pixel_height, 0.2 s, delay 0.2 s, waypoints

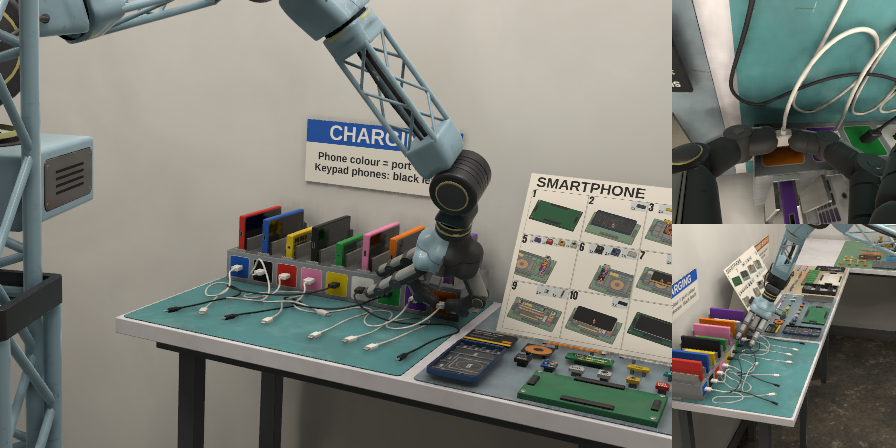R 210 467 1614, 0 88 47, -93 -17 33, 9, tips 0 -18 157, 30 124 158, 0 14 160, -30 125 156. Camera 495, 1 20 98, 100 -5 0

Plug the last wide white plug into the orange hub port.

R440305028499500500491t500509495i500503497m500485492r500501499
